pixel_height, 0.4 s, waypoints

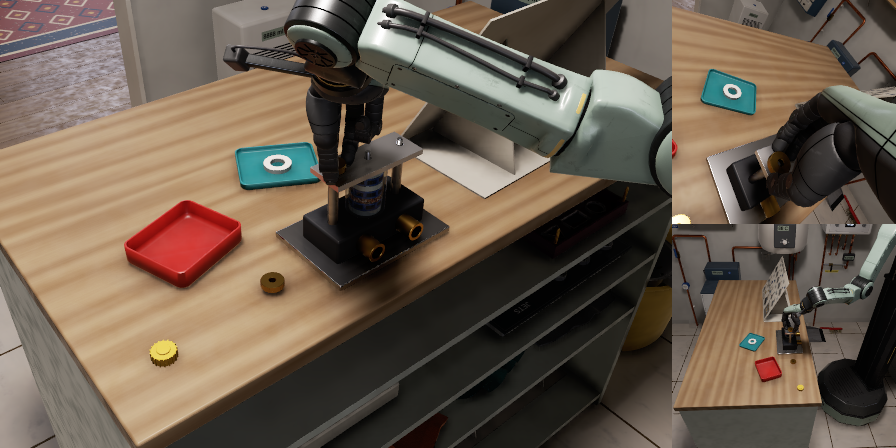R 9 481 737, -1 100 -1, 24 1 97, 26, tips 18 33 148, 31 77 150, 8 78 150, -14 48 79. Camera 628, 1 62 79, 100 -2 0

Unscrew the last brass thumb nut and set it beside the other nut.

R334158148500531499492t502508500i500495499m500498500r500500499
